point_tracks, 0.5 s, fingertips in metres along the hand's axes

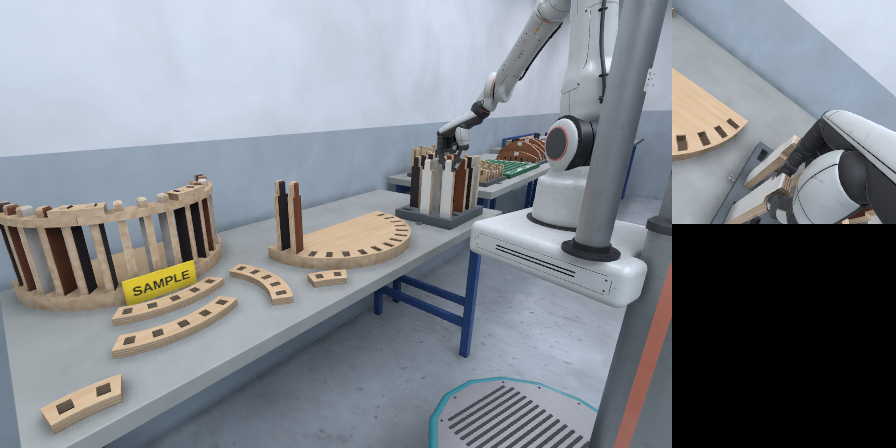R 415 -217 1268, 1 95 32, -70 -22 67, 6, tips 21 47 176, 22 86 177, 9 63 97, -14 57 87, -30 57 78. Base. Camera 402, -2 -95 -31
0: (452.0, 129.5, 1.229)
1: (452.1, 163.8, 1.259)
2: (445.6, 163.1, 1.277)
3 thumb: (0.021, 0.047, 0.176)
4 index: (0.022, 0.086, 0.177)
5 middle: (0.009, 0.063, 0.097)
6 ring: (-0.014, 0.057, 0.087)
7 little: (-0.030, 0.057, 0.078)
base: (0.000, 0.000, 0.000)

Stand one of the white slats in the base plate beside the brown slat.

0: (449.5, 112.9, 1.197)
1: (449.0, 148.5, 1.229)
2: (444.0, 148.1, 1.243)
3 thumb: (0.024, 0.074, 0.166)
4 index: (0.026, 0.061, 0.168)
5 middle: (0.009, 0.063, 0.090)
6 ring: (-0.015, 0.059, 0.080)
7 little: (-0.030, 0.059, 0.073)
